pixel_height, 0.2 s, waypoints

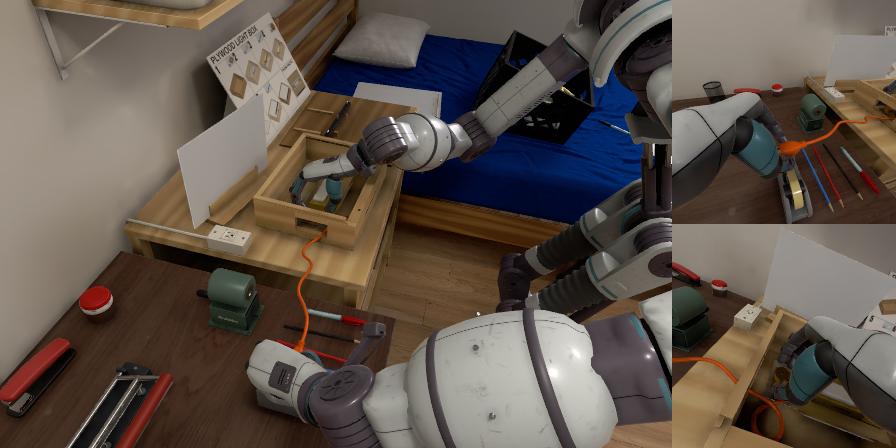R -27 723 855, -19 97 -16, -93 -12 34, 36, tips 21 30 153, 34 86 155, 9 86 154. L -44 671 407, 9 84 53, 96 6 -26, 10, tips 22 -35 153, 24 -75 155, 9 -56 78. Base. Camera 764, 3 66 75, 100 -4 0

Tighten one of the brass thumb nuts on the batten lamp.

R311211041500493498499t500501500i500499500m500499500 L291363092500500500490t502477493i503522492m500500501 B500500500
